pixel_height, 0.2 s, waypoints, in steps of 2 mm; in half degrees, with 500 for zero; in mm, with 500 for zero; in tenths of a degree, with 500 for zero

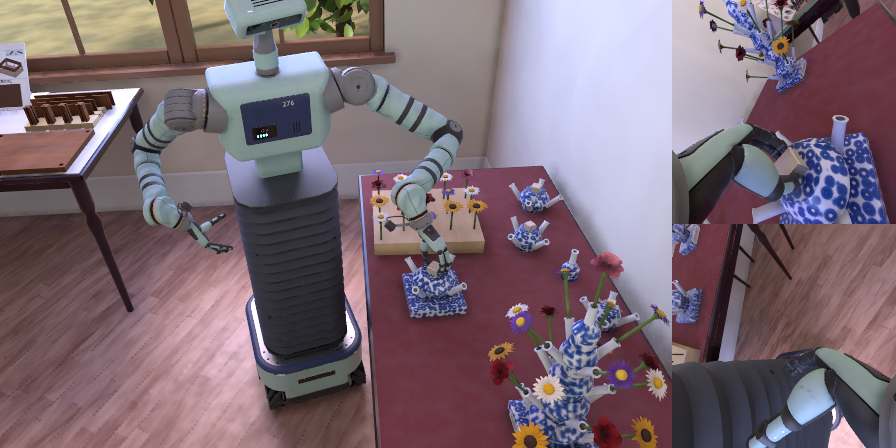R -387 964 1261, 79 23 56, 13 84 -53, 81, tips 13 -10 103, 18 89 104, 3 90 105. L 203 968 1077, 1 100 -1, -71 1 70, 26, tips 14 -26 103, 20 -65 106, 5 -65 106. Base. Camera 1781, -4 60 80, 100 6 0

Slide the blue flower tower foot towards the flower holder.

R225231409500500500500 L431264407501500501485t500488496i499512498m500511497 B500500500
